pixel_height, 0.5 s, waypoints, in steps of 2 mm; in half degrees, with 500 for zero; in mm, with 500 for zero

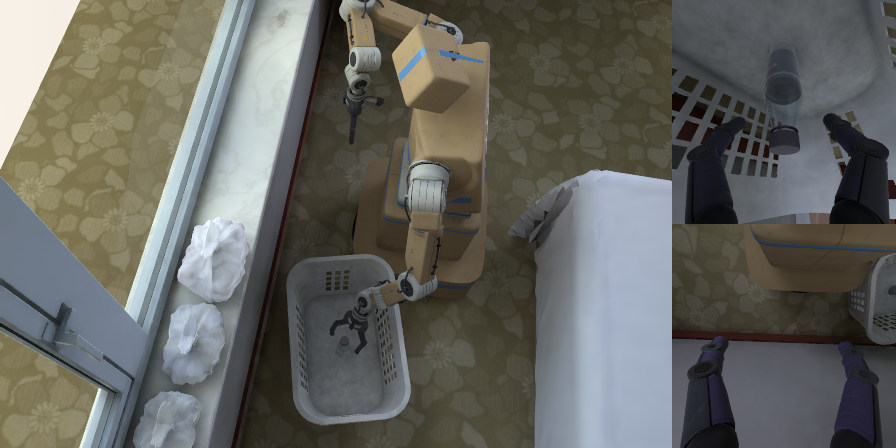R 133 1644 1165, 3 100 -1, -16 0 -99, 126, tips 0 -74 146, 0 74 147. L 123 2099 536, -30 87 -40, 81 0 -59, 92, tips 0 55 146, 0 -54 147. Camera 2261, 4 90 43, 100 -4 0

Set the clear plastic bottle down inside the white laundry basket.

R354121308t500500500i500500500 L352331153500500500501t500500500i500500500
